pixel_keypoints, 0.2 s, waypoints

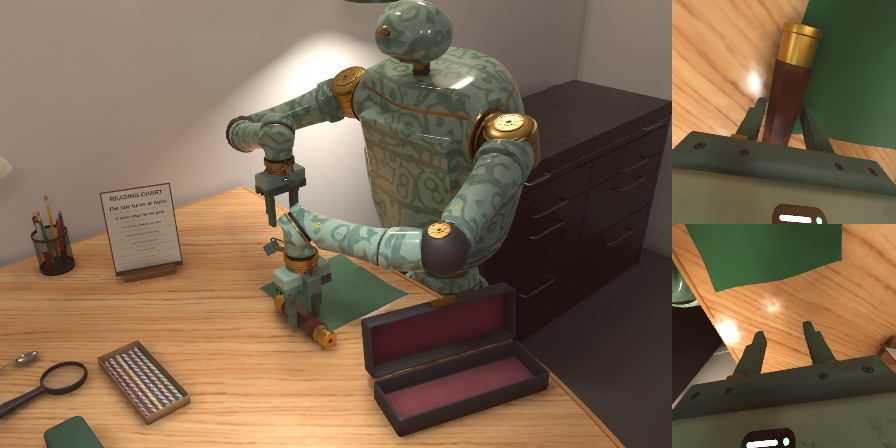R -124 -16 1564, 3 88 47, -78 31 -54, 50. L -65 189 1370, 2 88 47, 80 -30 51, 47. Base. Camera 1584, -3 -88 -47

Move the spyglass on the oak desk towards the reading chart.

R443419500 L466566503480631501455648504 B500500500
